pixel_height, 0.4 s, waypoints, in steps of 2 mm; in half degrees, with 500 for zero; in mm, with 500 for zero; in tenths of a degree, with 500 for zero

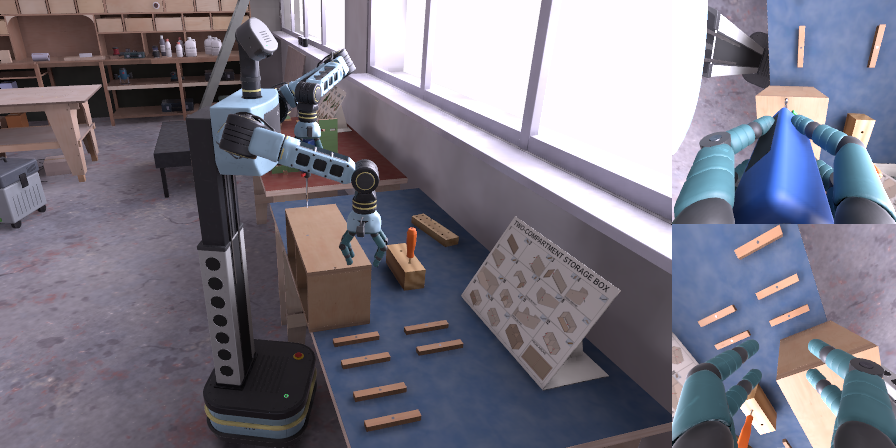R 67 620 1100, 0 100 0, -99 0 16, 50, tips 19 -34 131, 19 33 131, -19 33 131, -19 -33 131. L -101 513 1571, -5 100 -2, 97 5 24, 15, tips 21 14 128, 19 -17 130, -19 -17 130, -19 16 129. Base. Camera 1735, 0 43 90, 100 1 0

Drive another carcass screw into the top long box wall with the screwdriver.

R362256558500500500501t500500500i500500500m500500500r500499500 L306161608500500500485t497463473i500552446m500551446r500449447 B500500500
